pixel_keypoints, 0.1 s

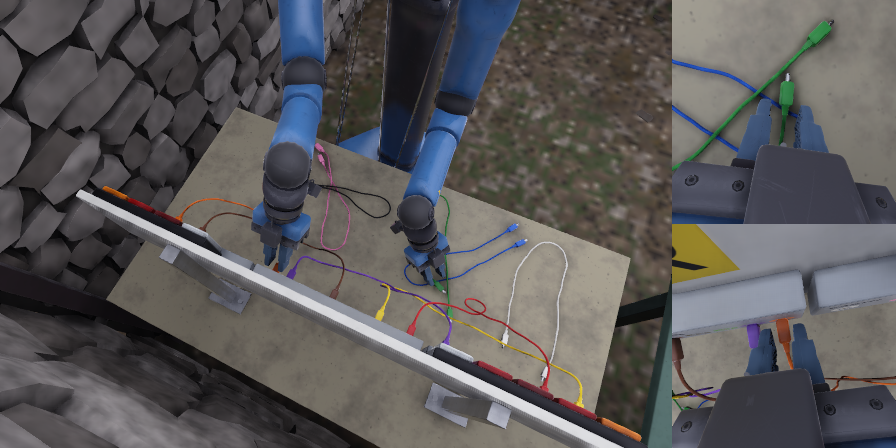R -116 71 797, -17 74 65, -90 -39 21, 19. L 247 129 1022, 34 69 64, -82 55 -17, 26. Base. Camera 1042, -5 -37 -93

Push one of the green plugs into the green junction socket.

R440446489445528486425514489 L587528498589584498604567498 B500500500
